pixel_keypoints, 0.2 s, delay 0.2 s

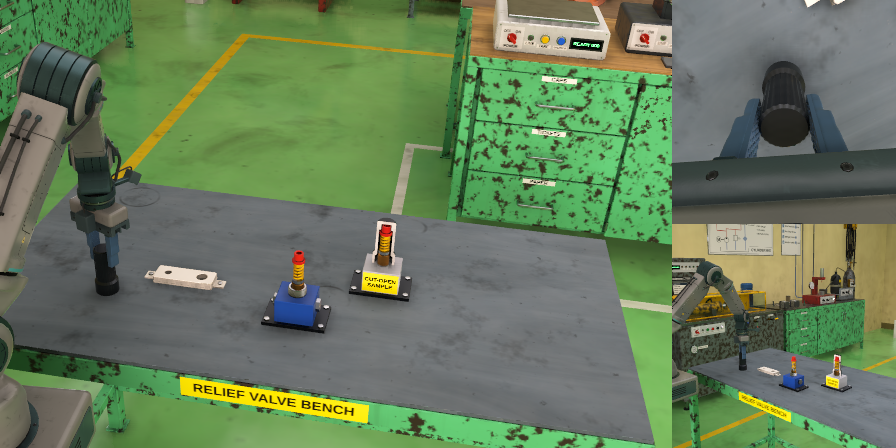R -456 63 1573, -4 86 50, 84 30 -45, 38. Camera 955, 5 -86 -51

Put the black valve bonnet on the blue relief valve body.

R277445485279523481286528491
